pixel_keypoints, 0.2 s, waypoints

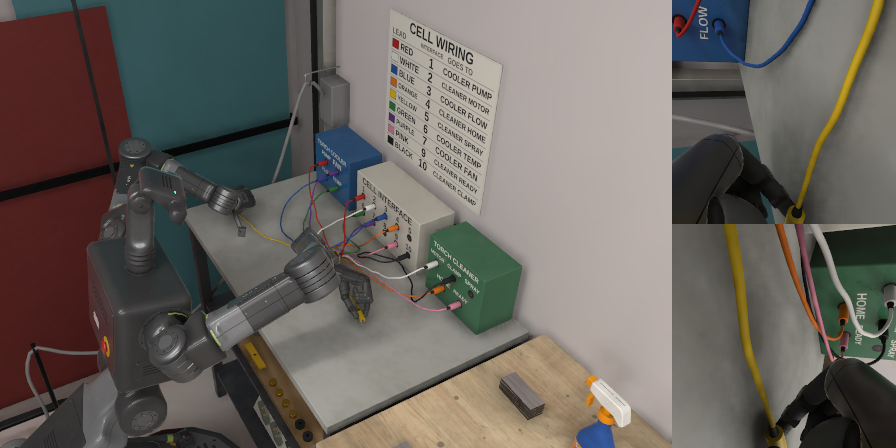R 61 231 1724, 18 97 -15, 97 -15 20, 0, tips 15 37 124, 15 61 126, 7 44 72, -10 40 63, -21 39 57. L -316 -43 2102, -44 25 86, -78 37 -51, 1, tips 15 -34 124, 16 -57 126, 7 -43 71, -10 -40 63, -21 -40 57. Base. Camera 1215, 0 -81 -59

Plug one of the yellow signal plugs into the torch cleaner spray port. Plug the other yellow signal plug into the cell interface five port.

R512554491520622491527620492t502522490i504477490m500500497r500500497l501501499 L412451488400468491404467489t503477491i504523490m500500497r500500498l500500498 B500500500
